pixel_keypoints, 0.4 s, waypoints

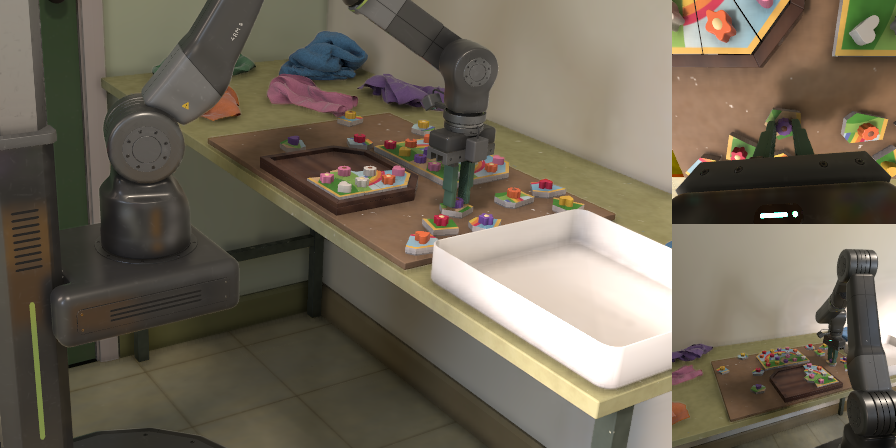R 203 -45 1686, -4 92 38, 79 -20 58, 22. Base. Camera 632, 4 -92 -38

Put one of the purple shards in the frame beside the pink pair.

R625353499612457501626452497 B500500500
